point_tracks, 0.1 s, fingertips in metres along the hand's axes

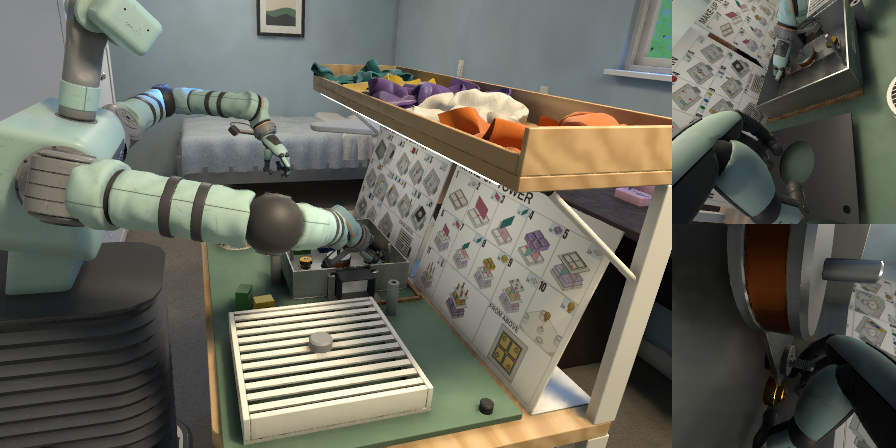R 117 96 1113, 69 68 26, 3 -38 92, 24, tips 14 14 90, 13 65 91, 5 37 62. L -162 -130 1317, -4 93 37, -82 -24 51, 19, tips 14 -17 90, 14 -61 92, 5 -36 62. Base. Camera 521, 4 -93 -37
0: (350.1, 229.7, 1.082)
1: (385.8, 268.9, 1.092)
2: (384.6, 260.1, 1.133)
3 thumb: (0.014, 0.014, 0.090)
4 index: (0.013, 0.065, 0.091)
5 middle: (0.005, 0.037, 0.062)
10: (275.8, 132.6, 1.272)
11: (270.9, 174.6, 1.327)
12: (281.6, 177.3, 1.307)
13 thumb: (0.014, -0.017, 0.090)
14 index: (0.014, -0.061, 0.092)
15 middle: (0.005, -0.036, 0.062)
base: (0.000, 0.000, 0.000)

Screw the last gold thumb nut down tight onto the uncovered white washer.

0: (349.9, 232.1, 1.083)
1: (385.5, 271.2, 1.093)
2: (384.3, 262.3, 1.134)
3 thumb: (0.013, 0.014, 0.091)
4 index: (0.013, 0.064, 0.092)
10: (275.9, 132.6, 1.272)
11: (271.0, 174.7, 1.327)
12: (281.8, 177.4, 1.307)
14 index: (0.013, -0.061, 0.092)
15 middle: (0.005, -0.037, 0.062)
